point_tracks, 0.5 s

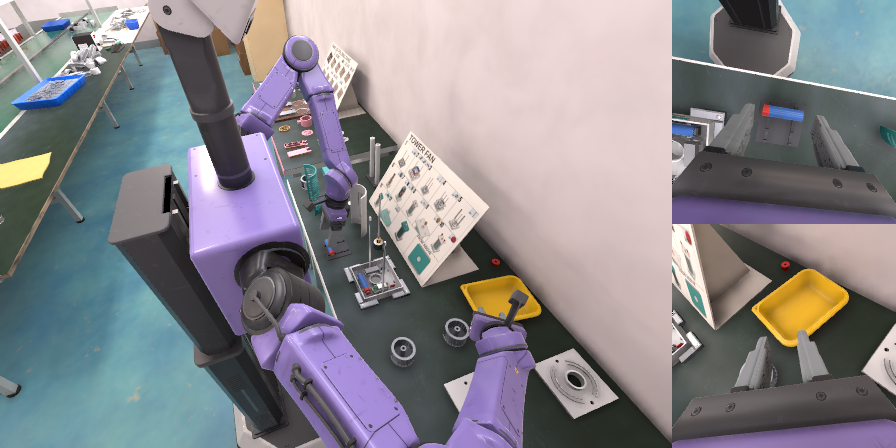R 359 215 755, 33 -5 94, 92 22 -32, 34. L -24 33 1028, -18 76 62, -30 -65 70, 72. Base. Camera 812, -7 -72 -69
0: (496.6, 335.0, 0.642)
1: (477.2, 312.2, 0.763)
2: (502.3, 319.4, 0.746)
10: (334.2, 203.2, 0.953)
11: (323.3, 224.1, 1.060)
12: (331.5, 243.6, 0.995)
base: (0.000, 0.000, 0.000)

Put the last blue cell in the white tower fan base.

0: (497.4, 334.9, 0.643)
1: (477.8, 312.2, 0.765)
2: (502.9, 319.4, 0.748)
10: (335.6, 210.5, 0.975)
11: (324.2, 228.9, 1.086)
12: (333.5, 251.2, 1.012)
